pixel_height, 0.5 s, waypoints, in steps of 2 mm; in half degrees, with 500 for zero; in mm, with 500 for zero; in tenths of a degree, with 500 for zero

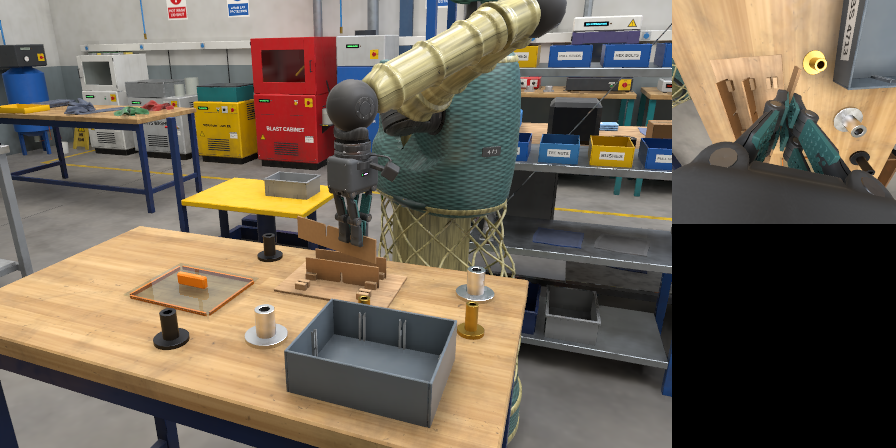R 24 336 902, 0 100 1, -68 0 -73, 2. Base. Camera 1362, -1 33 94, 100 2 0

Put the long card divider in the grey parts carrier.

R350243516501600500498 B500500500
